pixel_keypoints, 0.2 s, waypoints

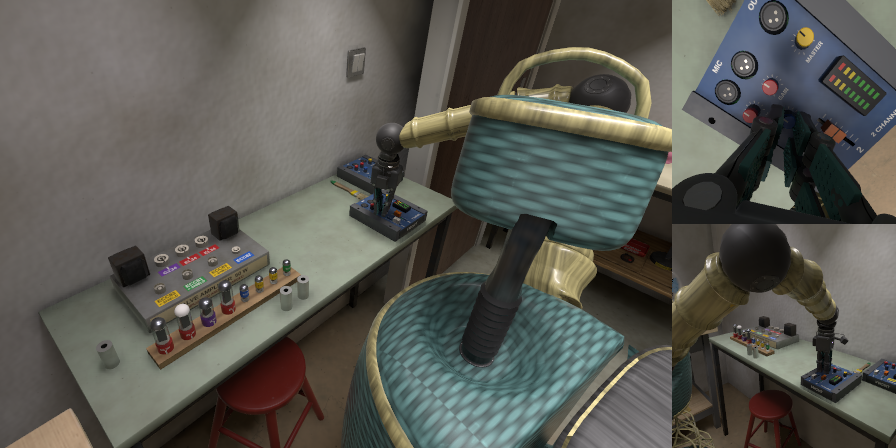R 145 -52 1240, -4 81 59, 91 28 -31, 13. Base. Camera 741, 5 -81 -59

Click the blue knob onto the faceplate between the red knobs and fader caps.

R549423502539472502552477500 B500500500
